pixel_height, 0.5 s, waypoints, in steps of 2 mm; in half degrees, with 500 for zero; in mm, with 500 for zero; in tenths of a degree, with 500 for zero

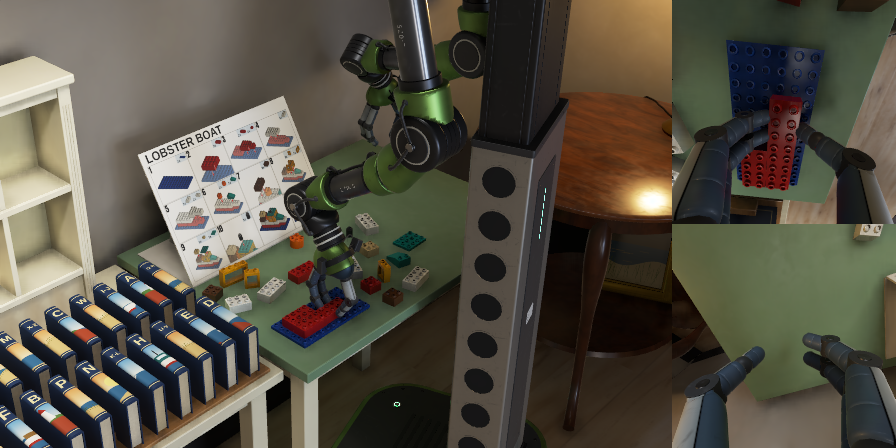R 120 1091 2244, 0 100 0, -85 0 -53, 42, tips 0 -30 146, 12 29 147, -12 29 147. L 0 1198 1676, -2 100 3, 73 4 -68, 25, tips 0 20 144, 12 -21 146, -12 -22 146. Base. Camera 1967, 0 51 86, 100 -1 0

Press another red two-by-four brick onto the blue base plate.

R381134438500500500501t500500499i500500501m500500501 L332306384500500500485t500478490i500519494m500519494 B500500500
